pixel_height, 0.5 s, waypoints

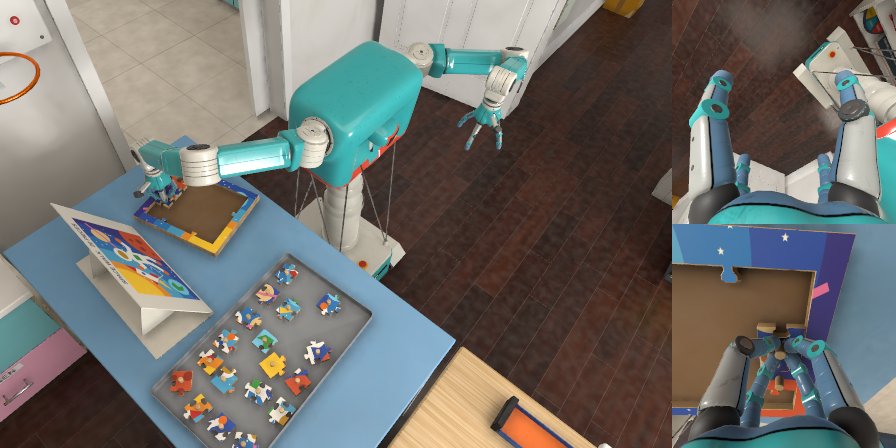R -502 1238 965, 0 100 0, -38 0 93, 11, tips 0 -15 123, 10 0 123, 0 10 123, -14 0 123. L 516 1066 1120, 0 100 0, -65 0 -76, 126, tips 0 73 123, 73 0 123, 0 -73 123, -73 0 123. Base. Camera 1277, 4 82 58, 100 -5 0

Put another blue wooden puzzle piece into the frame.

R161190064500500500516t500495500i510500500m500510500r494500500 L478134211 B500500500
